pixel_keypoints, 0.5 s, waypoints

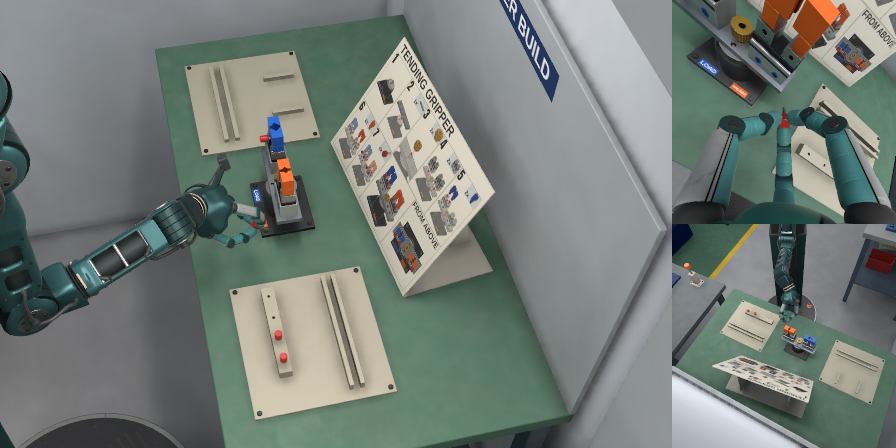R -157 1 1802, 64 22 74, 42 71 -57, 8, tips 0 -12 151, 11 6 151, -10 6 151. Base. Camera 1548, 2 -60 -80

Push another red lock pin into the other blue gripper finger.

R343427554401425532406433526t500519489i476486483m524486482 B500500500
